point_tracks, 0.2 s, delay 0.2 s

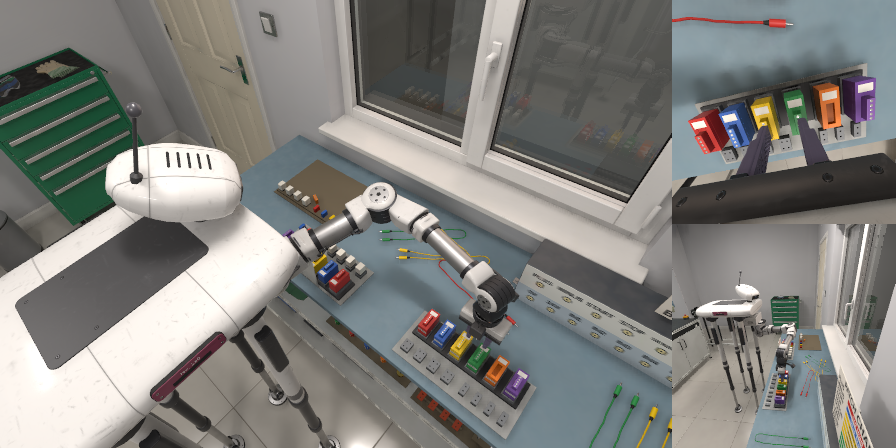R 376 302 1014, 11 66 74, 72 46 -52, 36. Base. Camera 1127, -10 -66 -75
0: (485.5, 315.3, 0.925)
1: (467.7, 330.9, 1.028)
2: (487.0, 343.8, 0.999)
base: (0.000, 0.000, 0.000)

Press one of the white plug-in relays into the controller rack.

0: (444.6, 283.1, 0.996)
1: (431.5, 300.4, 1.100)
2: (448.5, 311.8, 1.071)
